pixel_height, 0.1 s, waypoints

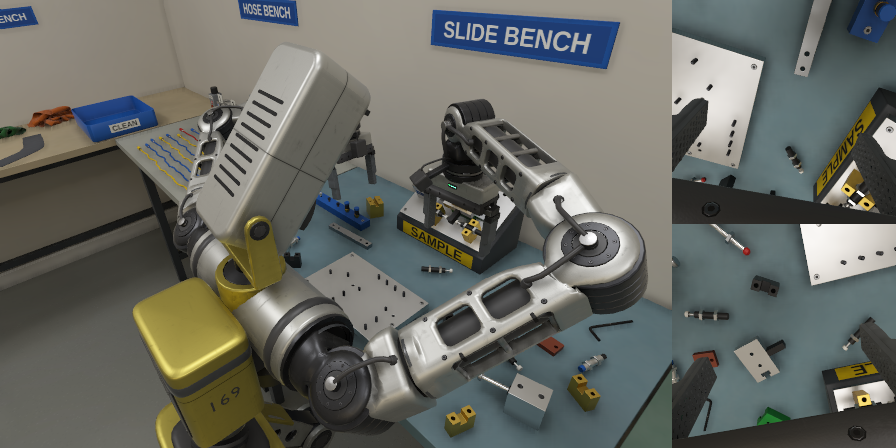R 188 440 609, 0 100 0, -62 0 78, 110. L 16 481 883, 11 97 -20, 74 6 67, 110. Base. Camera 659, -3 55 83, 100 6 0

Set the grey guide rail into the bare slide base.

R455233219 L346175188523499512500 B500500500
